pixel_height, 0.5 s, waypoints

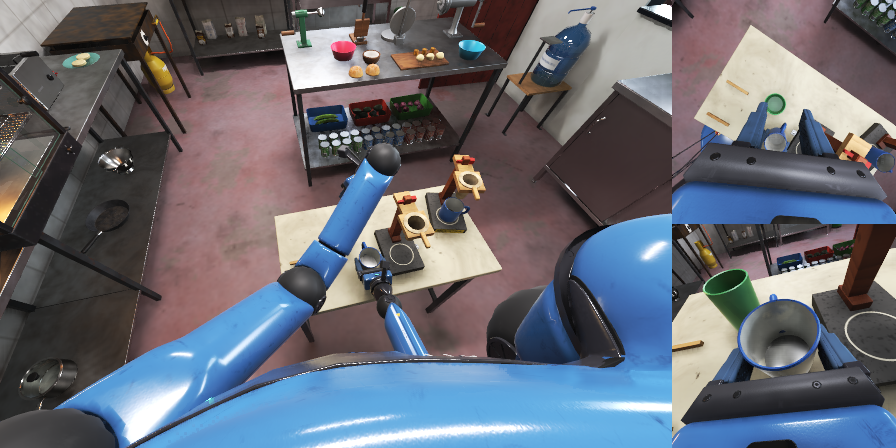R 122 870 404, -17 43 89, 98 0 19, 81. L 45 588 488, -25 90 35, 81 0 58, 46. Base. Camera 943, 0 84 54, 100 0 0

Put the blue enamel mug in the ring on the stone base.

R375252090496569502490 L350193355 B500500500
